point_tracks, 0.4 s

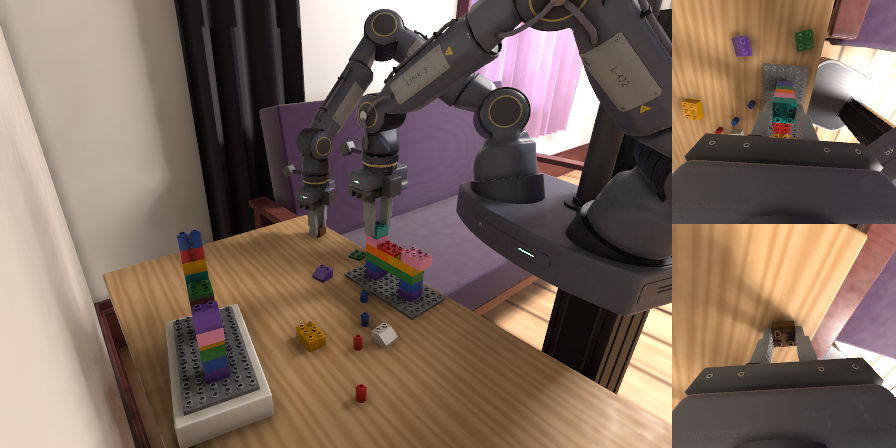R -47 12 1020, 2 91 42, 49 -37 79, 31. L 83 5 783, 1 91 42, 79 -27 56, 31. Base. Camera 455, -1 -91 -42
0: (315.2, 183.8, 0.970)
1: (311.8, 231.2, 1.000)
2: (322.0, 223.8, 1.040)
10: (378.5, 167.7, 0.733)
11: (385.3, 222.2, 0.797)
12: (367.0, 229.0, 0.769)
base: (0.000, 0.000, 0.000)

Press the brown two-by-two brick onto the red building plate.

0: (315.1, 183.9, 0.970)
1: (314.7, 229.0, 1.012)
2: (318.9, 226.0, 1.029)
10: (378.4, 168.0, 0.733)
11: (387.2, 221.8, 0.800)
12: (365.1, 230.0, 0.767)
